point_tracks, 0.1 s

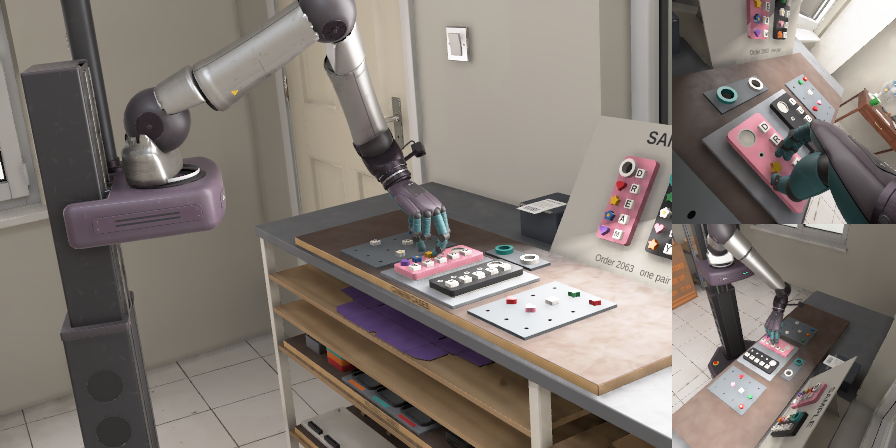R 183 44 1783, 10 95 29, 69 14 -71, 23, tips 14 28 125, 24 65 126, 7 69 126, -9 40 61, -21 40 55. Base. Camera 639, -10 -95 -29
0: (423.5, 186.4, 1.748)
1: (419.8, 243.6, 1.798)
2: (436.6, 247.1, 1.767)
3: (0.014, 0.028, 0.125)
4: (0.024, 0.065, 0.126)
5: (0.007, 0.069, 0.126)
6: (-0.009, 0.040, 0.061)
7: (-0.021, 0.040, 0.055)
base: (0.000, 0.000, 0.000)

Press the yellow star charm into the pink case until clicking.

0: (421.9, 179.0, 1.754)
1: (418.1, 236.1, 1.804)
2: (434.9, 239.6, 1.773)
5: (0.006, 0.068, 0.126)
6: (-0.009, 0.040, 0.062)
7: (-0.021, 0.040, 0.056)
